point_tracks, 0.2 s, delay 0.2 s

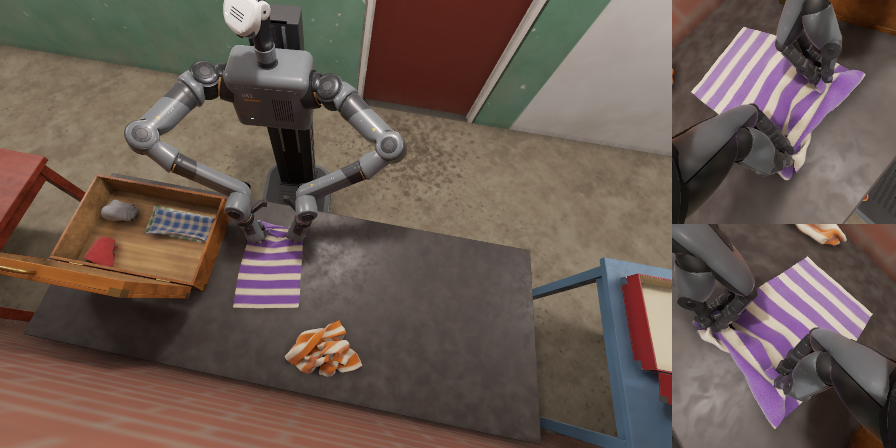R -297 29 1287, 5 -5 100, 20 98 4, 0, tips 18 40 123, 24 55 126, 6 53 125, -13 49 121. L -158 23 1301, 4 -5 100, 46 -89 -6, 0, tips 15 -39 124, 24 -51 125, 6 -54 125, -13 -48 121. Base. Camera 1999, 3 -39 -92
0: (253.4, 232.4, 1.168)
1: (261.9, 227.6, 1.287)
2: (262.9, 232.4, 1.288)
3: (0.018, 0.040, 0.123)
4: (0.024, 0.055, 0.126)
5: (0.006, 0.053, 0.125)
6: (-0.013, 0.049, 0.121)
10: (291.7, 230.9, 1.181)
11: (297.8, 226.5, 1.300)
12: (295.6, 230.8, 1.302)
13: (0.015, -0.039, 0.124)
14: (0.024, -0.051, 0.125)
15: (0.006, -0.054, 0.125)
16: (-0.013, -0.048, 0.121)
base: (0.000, 0.000, 0.000)

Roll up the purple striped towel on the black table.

0: (253.1, 234.6, 1.168)
1: (260.4, 223.1, 1.284)
2: (263.7, 237.7, 1.290)
3: (0.017, 0.016, 0.123)
4: (0.027, 0.077, 0.124)
5: (0.006, 0.075, 0.124)
6: (-0.015, 0.069, 0.121)
10: (291.3, 233.1, 1.183)
11: (300.1, 222.4, 1.298)
12: (293.6, 235.6, 1.305)
13: (0.018, -0.015, 0.123)
14: (0.026, -0.078, 0.123)
15: (0.006, -0.077, 0.125)
16: (-0.015, -0.072, 0.121)
